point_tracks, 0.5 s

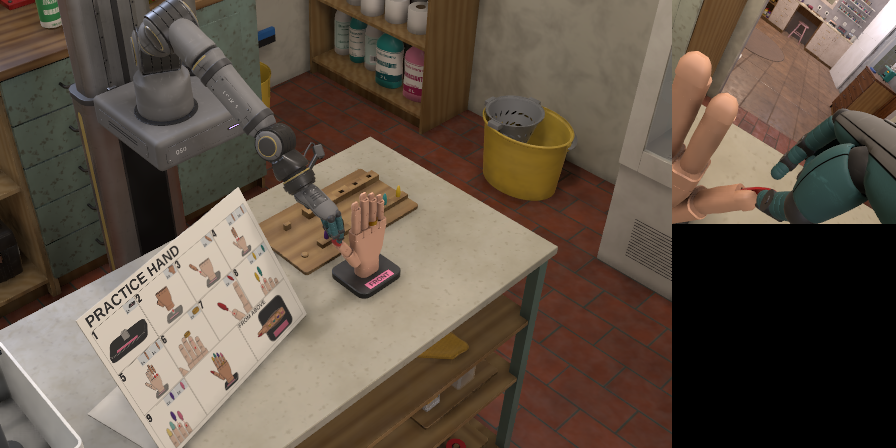R -2 23 1685, 24 74 63, 55 43 -72, 6, tips 13 26 104, 13 52 105, 5 37 60. Base. Camera 1251, 0 -77 -63
0: (318.6, 187.6, 1.610)
1: (330.3, 231.9, 1.694)
2: (337.5, 237.7, 1.675)
3: (0.013, 0.026, 0.104)
4: (0.013, 0.052, 0.105)
5: (0.005, 0.037, 0.060)
base: (0.000, 0.000, 0.000)

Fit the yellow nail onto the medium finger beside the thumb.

0: (337.1, 134.3, 1.610)
1: (343.2, 184.0, 1.690)
2: (350.9, 189.3, 1.672)
3: (0.013, 0.027, 0.104)
5: (0.005, 0.037, 0.062)
